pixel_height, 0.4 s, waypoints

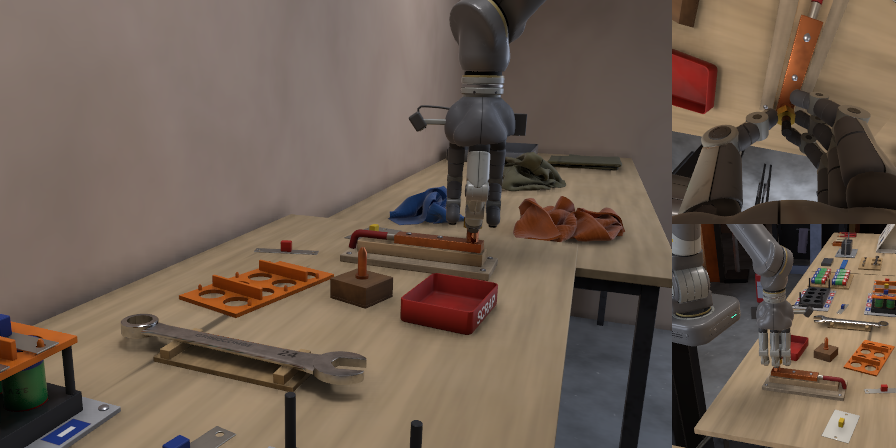R 210 197 905, 0 100 0, 18 0 98, 19, tips 0 -19 174, 30 16 176, 0 23 178, -30 14 176. Camera 286, 0 23 97, 100 -1 0

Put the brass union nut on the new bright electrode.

R473212090501436500485t500504499i500501501m500494498r500501501
